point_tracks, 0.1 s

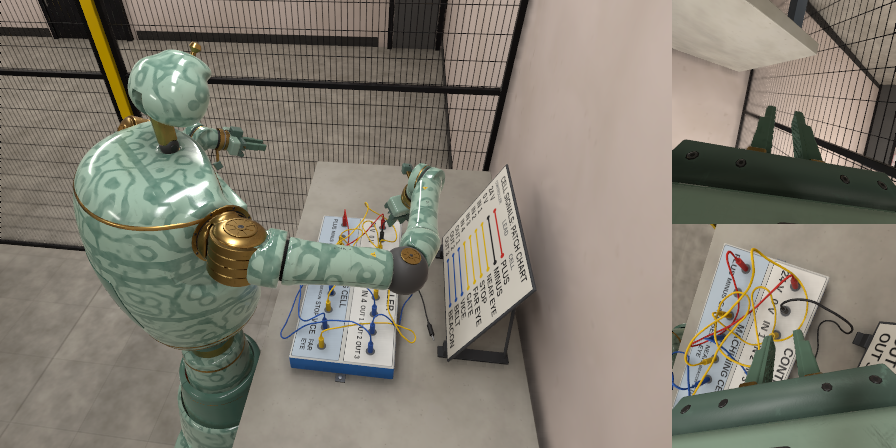R 164 -10 1281, -23 42 88, 90 -25 36, 24. L -249 -260 1547, 82 2 57, -45 -59 67, 22. Base. Camera 1024, -2 -74 -67
0: (411.5, 198.8, 1.176)
1: (388.1, 221.4, 1.273)
2: (401.9, 217.3, 1.289)
10: (225.0, 139.6, 1.478)
11: (257.5, 141.2, 1.561)
12: (261.9, 147.1, 1.533)
base: (0.000, 0.000, 0.000)

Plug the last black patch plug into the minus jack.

0: (411.7, 202.0, 1.155)
1: (391.5, 234.3, 1.236)
2: (405.6, 230.7, 1.253)
10: (225.0, 139.5, 1.478)
11: (257.5, 141.2, 1.561)
12: (261.8, 147.1, 1.533)
